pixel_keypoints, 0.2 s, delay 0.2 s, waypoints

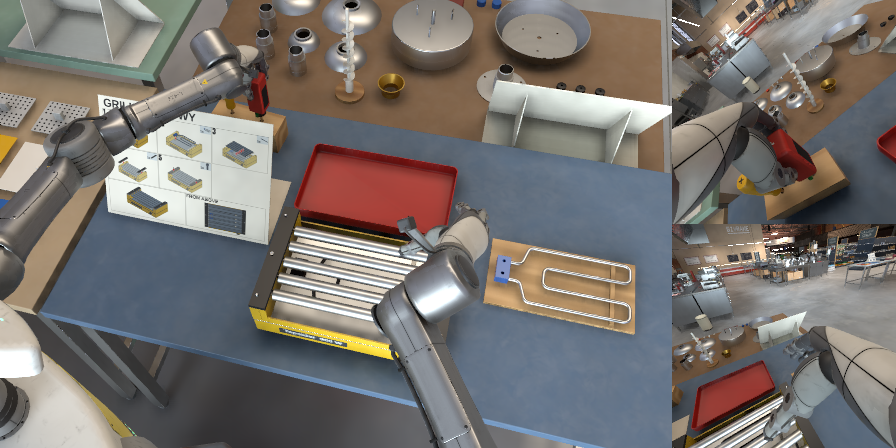R 162 8 1036, -31 -3 95, 84 -47 26, 104, tips 9 -10 133, 25 112 135, 6 113 135, -11 113 131. L -196 -331 1528, 4 54 84, -35 79 -50, 36, tips 14 -24 134, 26 -76 135, 6 -76 135, -11 -47 60. Base. Camera 1280, -4 -54 -84

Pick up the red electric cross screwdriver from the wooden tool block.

R610550528542555520601502520t500500500i500500500m500500500r500500500 L408218476413287480420269476t501463487i498519495m499519493r500501500 B500501499
